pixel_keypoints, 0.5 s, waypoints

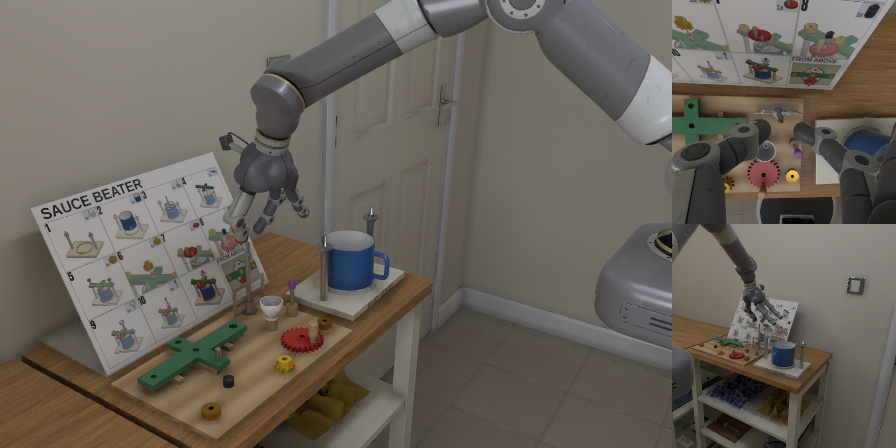R -154 7 1244, -25 79 56, 57 -35 75, 24, tips 0 -26 175, 30 120 161, 0 21 177, -30 117 163. Camera 669, 3 -93 -38

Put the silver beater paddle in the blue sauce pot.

R427440508406526506424511510t500498500i500505496m500505501r500503497
